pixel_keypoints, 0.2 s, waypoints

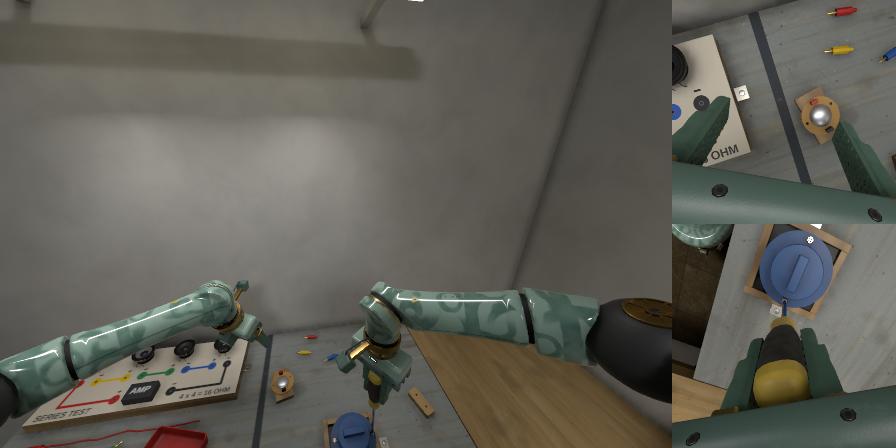R 84 347 469, -2 94 33, -71 -25 66, 29. L -234 313 619, 13 71 70, 94 14 -32, 88. Base. Camera 688, 0 -94 -35

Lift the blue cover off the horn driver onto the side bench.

R542681506543747536533743476 L395641501 B500500500
